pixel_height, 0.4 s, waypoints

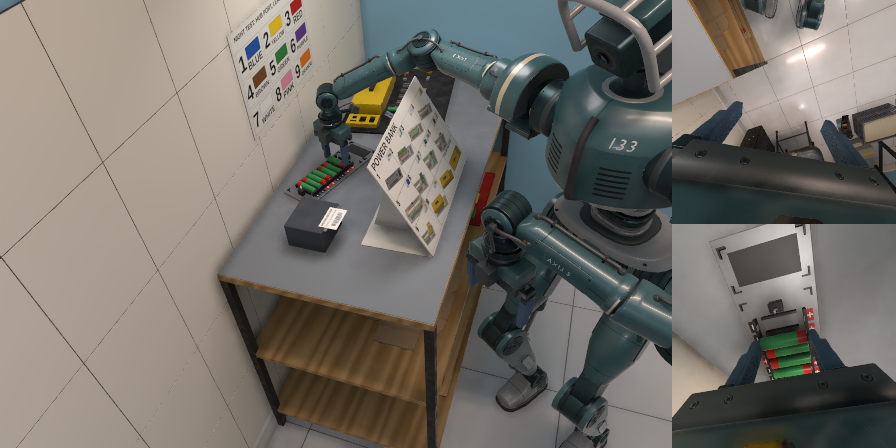R -126 1001 1374, -1 100 0, 74 0 -67, 64. L 190 821 646, 0 100 0, 55 0 -83, 110. Base. Camera 1044, -9 68 73, 99 13 0

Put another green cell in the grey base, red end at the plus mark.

R335157040500501500494 L496298223 B500500500
